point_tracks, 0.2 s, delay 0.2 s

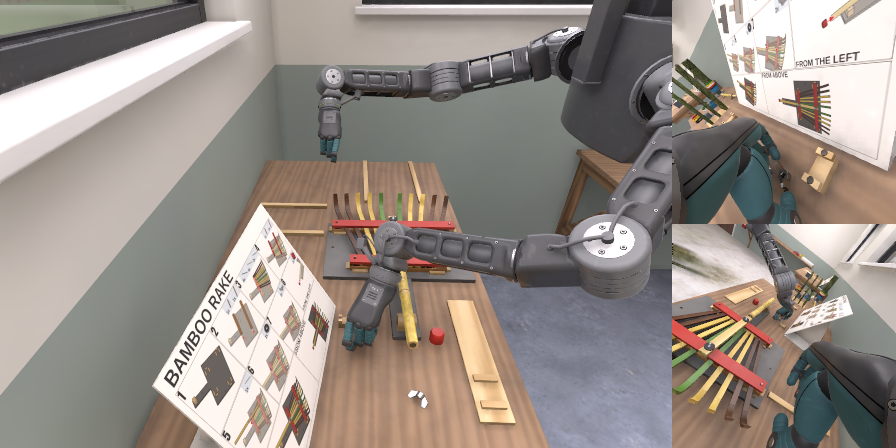R -5 -187 1172, 1 84 54, -4 54 -84, 25, tips 16 19 106, 16 75 108, 6 43 74, -10 40 66. L 54 242 848, 0 84 54, 54 -45 71, 28, tips 16 -17 107, 16 -77 108, 6 -43 74, -10 -40 66. Base. Camera 650, 0 -84 -54
0: (333.1, 118.0, 1.108)
1: (333.7, 155.6, 1.191)
2: (333.1, 161.7, 1.153)
3: (0.016, 0.019, 0.106)
4: (0.016, 0.075, 0.108)
5: (0.006, 0.043, 0.074)
6: (-0.010, 0.040, 0.066)
10: (362.6, 295.3, 0.783)
11: (366.1, 330.5, 0.865)
12: (354.6, 345.6, 0.831)
13: (0.016, -0.017, 0.107)
14: (0.016, -0.077, 0.108)
15: (0.006, -0.043, 0.074)
16: (-0.010, -0.040, 0.066)
base: (0.000, 0.000, 0.000)

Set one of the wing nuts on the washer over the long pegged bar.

0: (333.0, 118.0, 1.108)
1: (333.7, 155.5, 1.191)
2: (333.1, 161.7, 1.153)
5: (0.006, 0.043, 0.075)
10: (362.4, 296.7, 0.784)
11: (365.0, 332.8, 0.863)
12: (355.3, 345.7, 0.834)
13: (0.017, -0.022, 0.107)
14: (0.017, -0.072, 0.108)
15: (0.006, -0.044, 0.074)
